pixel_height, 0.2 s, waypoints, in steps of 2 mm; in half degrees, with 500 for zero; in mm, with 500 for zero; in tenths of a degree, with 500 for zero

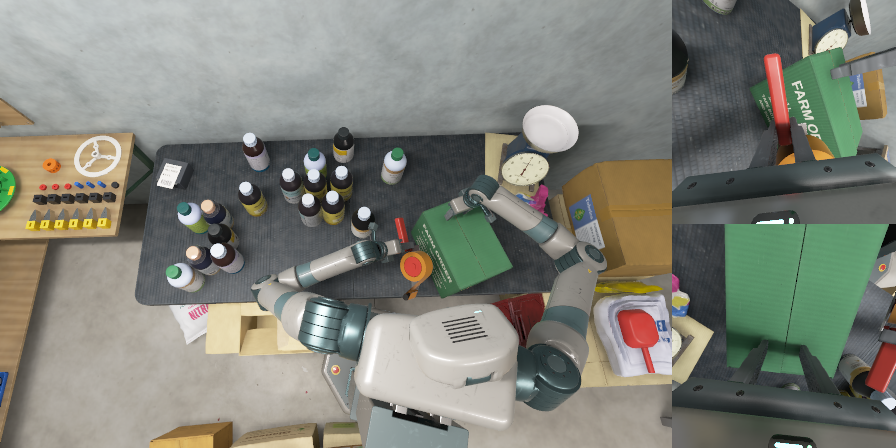R 431 1272 475, -2 100 6, -94 0 -35, 59. L 249 1318 362, 69 67 27, 70 -72 1, 22. Base. Camera 2279, -2 95 32, 100 2 0

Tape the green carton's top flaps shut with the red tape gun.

R454214499500500500499 L421258490520512489478 B500500500
